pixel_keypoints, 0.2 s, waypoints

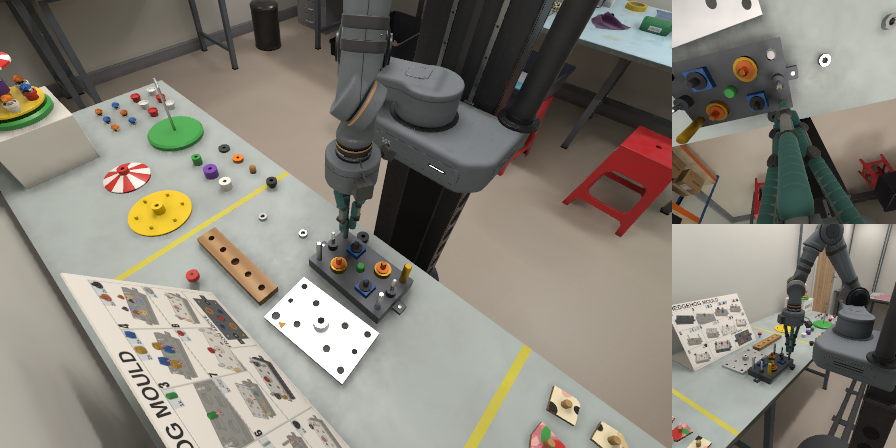R 24 -3 744, -3 63 78, -97 -19 11, 10. Base. Camera 657, 3 -63 -78

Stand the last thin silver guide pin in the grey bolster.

R513443509514502509505499508
